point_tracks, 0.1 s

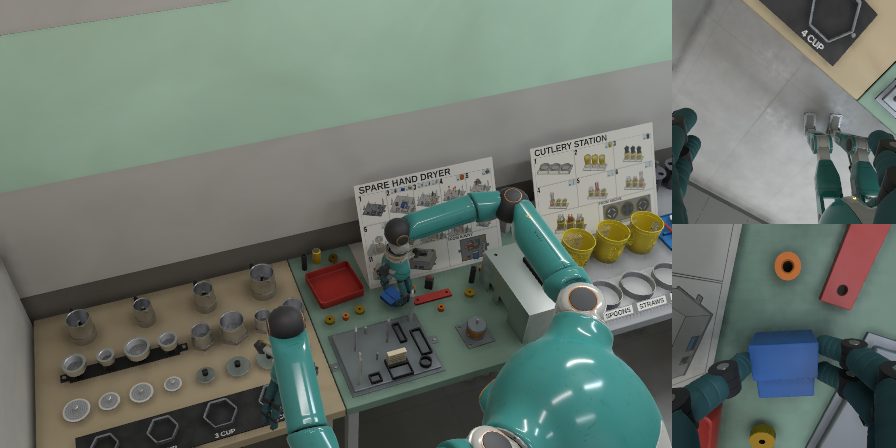R 160 192 1941, 1 73 68, 63 52 -57, 45, tips 0 -31 145, 12 31 146, -12 31 146. L -92 361 1473, 1 74 68, 59 -55 59, 126, tips 0 75 145, 12 -74 147, -12 -74 147. Base. Camera 2346, -1 -74 -68
0: (395.0, 262.1, 1.860)
1: (384.9, 285.6, 1.960)
2: (400.9, 299.1, 1.923)
3: (0.000, -0.031, 0.145)
4: (0.012, 0.031, 0.146)
5: (-0.012, 0.031, 0.146)
10: (288.2, 360.1, 1.392)
11: (312.4, 371.1, 1.516)
12: (268.9, 419.5, 1.429)
13: (0.000, 0.075, 0.145)
14: (0.012, -0.074, 0.147)
15: (-0.012, -0.074, 0.147)
base: (0.000, 0.000, 0.000)

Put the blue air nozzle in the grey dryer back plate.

0: (395.3, 258.1, 1.850)
1: (386.7, 283.6, 1.945)
2: (399.6, 293.7, 1.918)
3: (0.000, -0.018, 0.142)
4: (0.012, 0.021, 0.145)
5: (-0.012, 0.021, 0.145)
10: (288.1, 360.1, 1.392)
11: (312.3, 371.1, 1.516)
12: (268.9, 419.5, 1.430)
